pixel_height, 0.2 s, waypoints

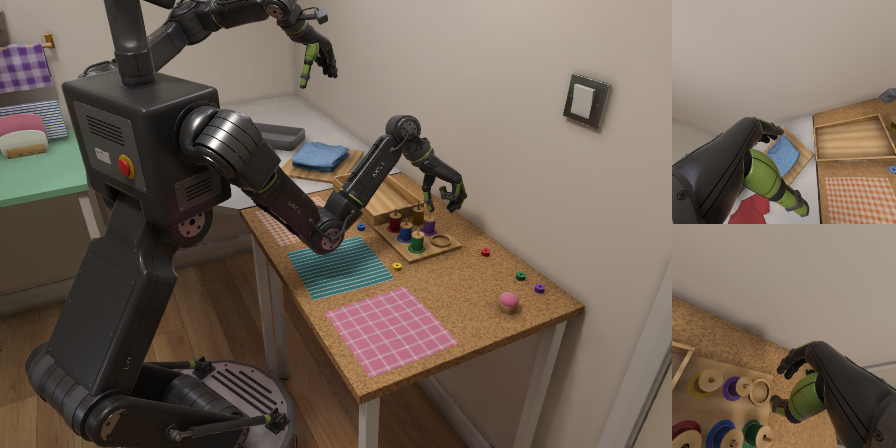R 248 625 1097, 0 99 -16, 100 1 8, 32, tips 15 23 124, 24 70 125, 6 71 125, -10 40 66, -22 39 59. L -49 365 1304, 0 100 0, -62 0 -78, 96, tips 15 12 123, 21 -106 124, 4 -106 125, -13 -107 122, -28 -104 102. Base. Camera 731, -1 52 85, 100 1 0

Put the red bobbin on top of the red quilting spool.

R457213095507501500501t500499500i500500500m500501500r500500500l501500500 L318077366500500500500 B500500500
